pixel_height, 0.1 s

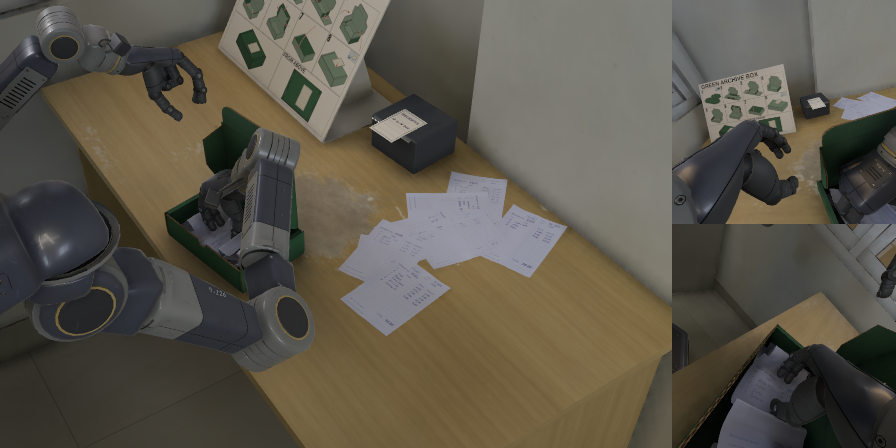R -187 1041 1144, 1 100 0, -75 1 66, 31, tips 15 25 124, 24 71 125, 6 69 125, -10 40 66, -21 39 60. L -248 868 1260, 42 89 -15, -63 17 -76, 34, tips 15 -22 124, 24 -71 125, 6 -71 125, -10 -40 64, -22 -39 59. Base. Camera 1060, 0 67 74, 100 0 0

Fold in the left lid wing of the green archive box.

R223225025499501500506t501498501i500504501m500505502r499500500l500500500 L193109183500504500500t500500500i500500500m499500500r500500502l500500500 B500500500
